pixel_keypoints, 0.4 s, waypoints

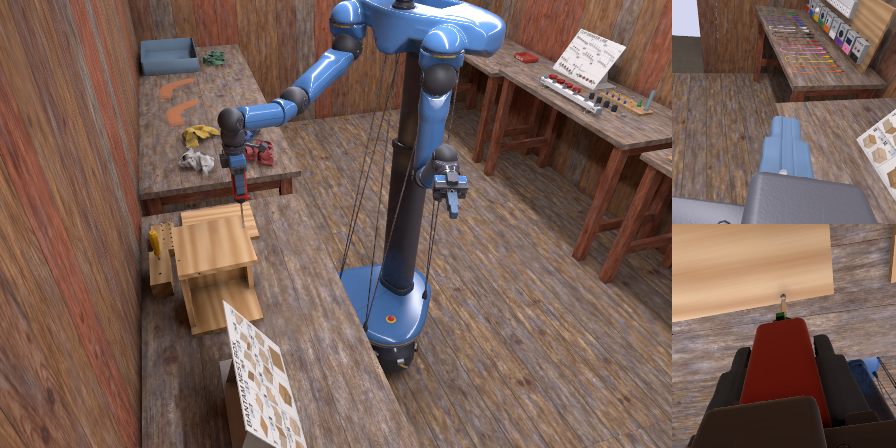R -309 -122 1591, -1 81 59, -34 -56 76, 46. L 329 -32 1395, -3 79 -62, -100 -3 1, 0. Base. Camera 1300, 2 -80 -60

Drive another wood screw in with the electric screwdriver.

R398402508405457510402444506 L611436500610483501620483501 B500500500
